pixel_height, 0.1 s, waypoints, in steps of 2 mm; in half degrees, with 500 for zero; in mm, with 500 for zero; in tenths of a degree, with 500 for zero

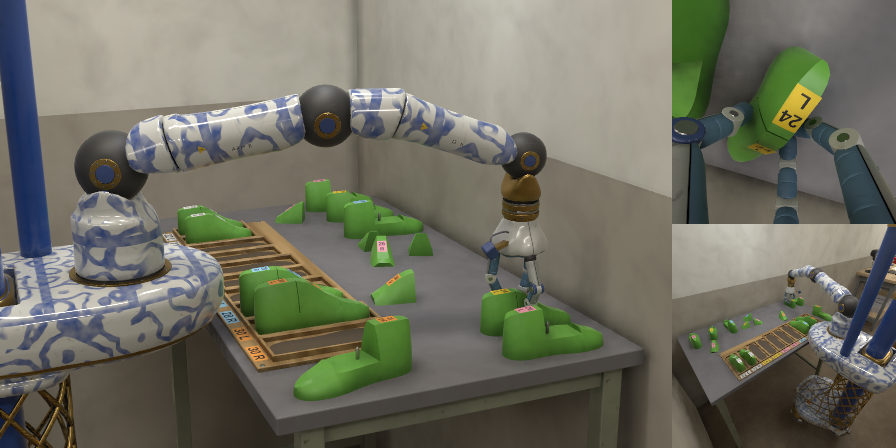R 293 563 1496, 0 100 5, -32 -5 94, 30, tips 0 -40 147, 10 10 148, -10 11 148. Base. Camera 1456, 0 27 96, 100 2 0

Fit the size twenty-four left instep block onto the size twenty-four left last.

R515300446500500500502t500483501i505503500m496503500 B500499500
